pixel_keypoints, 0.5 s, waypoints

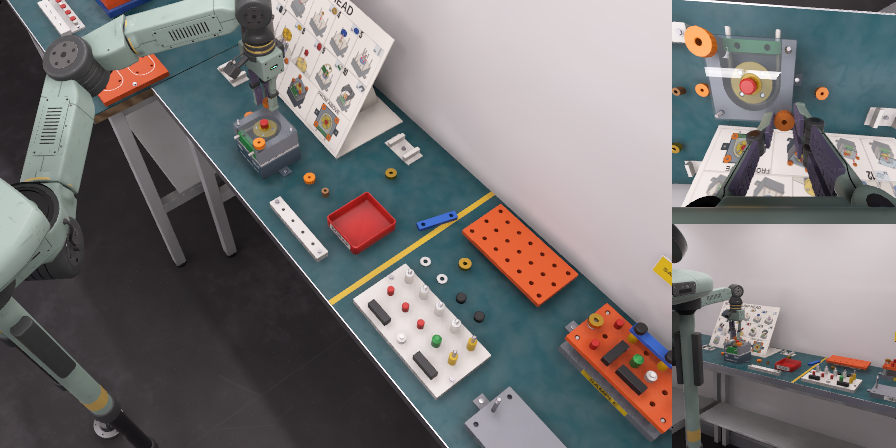R -148 -272 1420, 2 56 83, -63 -63 44, 23. Base. Camera 1144, -3 -56 -83

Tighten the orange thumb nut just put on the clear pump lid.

R425248500440322497424301502 B500500500
